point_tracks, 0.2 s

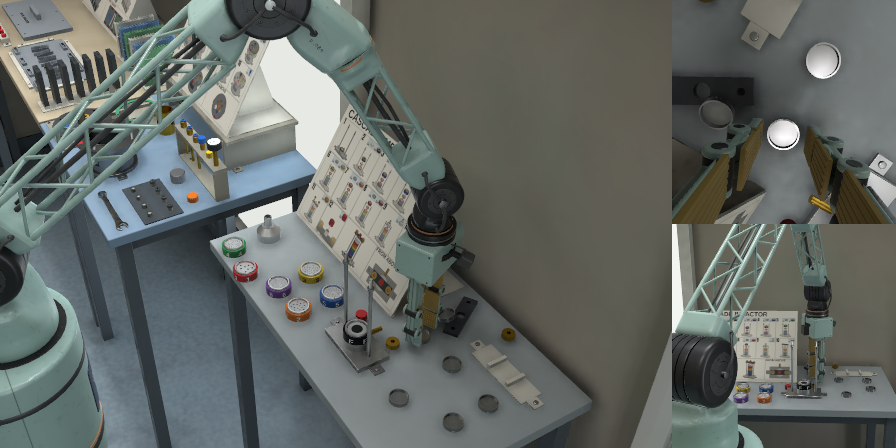R 173 204 1640, -1 79 61, -58 49 -65, 50. Camera 2047, 0 -79 -61
0: (425.4, 279.5, 1.566)
1: (429.8, 314.4, 1.662)
2: (411.9, 334.4, 1.617)

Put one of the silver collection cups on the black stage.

0: (425.0, 282.2, 1.571)
1: (429.7, 316.9, 1.666)
2: (411.8, 336.9, 1.621)
